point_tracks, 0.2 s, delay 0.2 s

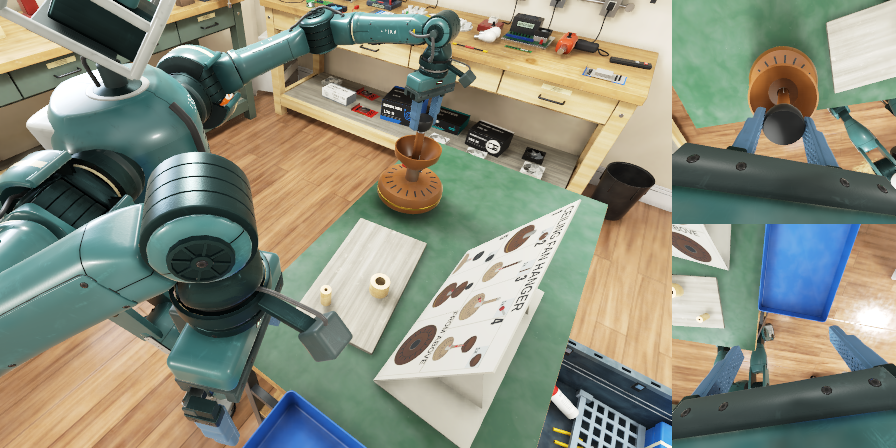R -85 143 370, -2 70 71, -20 69 -69, 110. L 212 -249 908, -2 71 70, -85 36 -39, 47. Base. Camera 717, 2 -70 -71
0: (227.4, 299.7, 0.285)
1: (270.7, 311.2, 0.415)
2: (222.4, 438.8, 0.325)
10: (432.1, 71.4, 0.824)
11: (411.6, 124.1, 0.895)
12: (432.5, 117.2, 0.921)
base: (0.000, 0.000, 0.000)

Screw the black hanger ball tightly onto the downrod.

0: (228.3, 299.6, 0.285)
1: (271.2, 311.1, 0.416)
2: (223.1, 438.5, 0.325)
10: (432.1, 72.6, 0.827)
11: (409.7, 119.4, 0.917)
12: (434.8, 123.9, 0.904)
